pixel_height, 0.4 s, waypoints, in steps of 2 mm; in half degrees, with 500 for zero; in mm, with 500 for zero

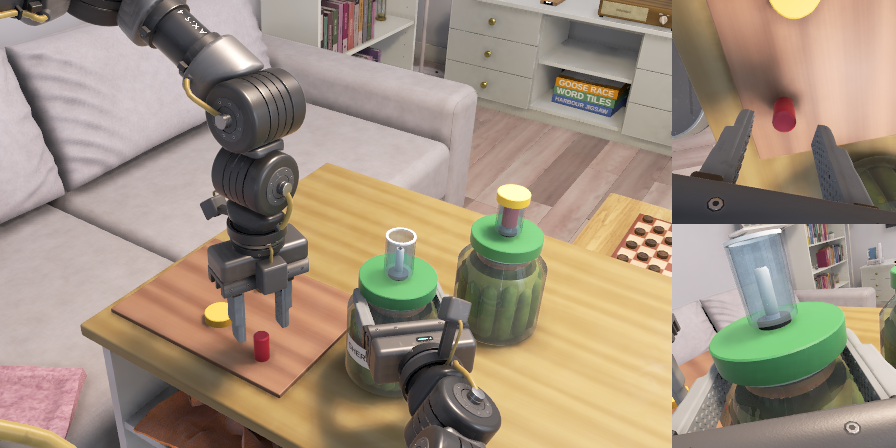R 86 559 734, -19 -1 98, 98 0 19, 83. L -80 613 746, 0 100 0, 86 0 51, 48. Camera 1429, 1 53 85, 100 -2 0

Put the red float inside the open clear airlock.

R397297434500500500490 L261329401500500500500
